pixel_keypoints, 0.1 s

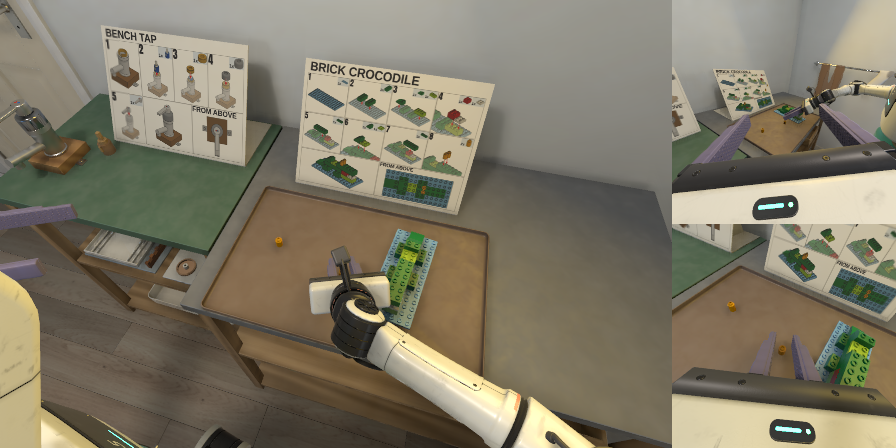R 12 82 733, -7 -22 97, 99 -9 5, 29. L -420 20 526, 96 -17 20, 26 56 -78, 128. Base. Camera 692, -1 -60 -80

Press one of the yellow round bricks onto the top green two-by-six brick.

R511595506493562505517559505 L131541500 B500500500
